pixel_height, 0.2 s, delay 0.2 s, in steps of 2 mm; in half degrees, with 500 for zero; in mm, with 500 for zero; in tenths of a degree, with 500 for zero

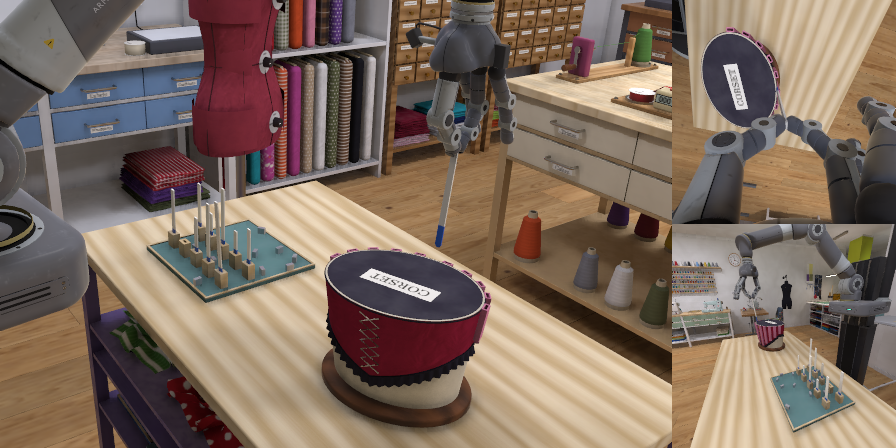R 193 360 1083, -1 100 0, 68 1 73, 0, tips 0 -9 175, 30 95 176, 0 11 177, -30 95 176. Base. Camera 1520, 2 42 91, 100 -4 0

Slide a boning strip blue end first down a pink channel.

R467150574500500499500t500520489i500501500m500468482r500501500 B500500500
